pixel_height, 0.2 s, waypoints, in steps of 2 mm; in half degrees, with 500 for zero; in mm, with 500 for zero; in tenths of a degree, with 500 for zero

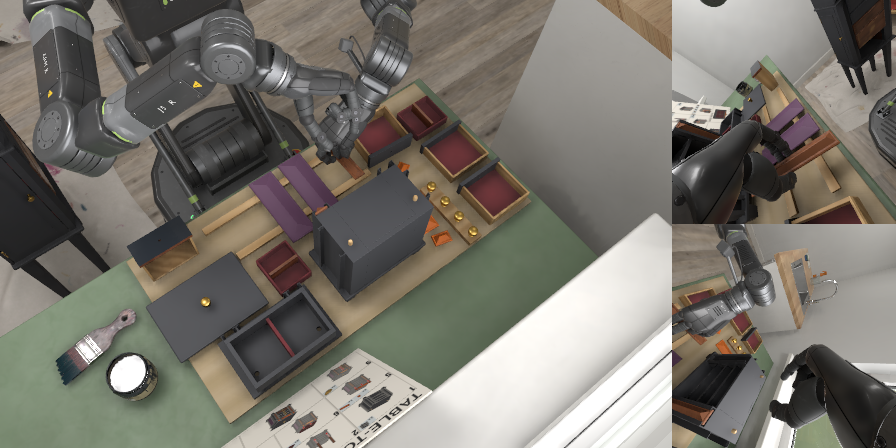R 13 756 508, 35 82 -46, 80 0 60, 20, tips 15 23 124, 15 71 125, 7 44 75, -10 41 66, -21 39 59. L 12 1033 654, 2 100 -9, 81 3 59, 20, tips 15 -29 124, 24 -64 126, 6 -64 125, -10 -41 58, -21 -39 53. Base. Camera 1887, 1 90 43, 100 -1 0

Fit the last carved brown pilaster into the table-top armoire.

R339133566500500500499t500500500i500500500m500500500r500499499l500500499 L344143448476500490486t501491498i499505499m500504499r500500500l500499499 B500500500
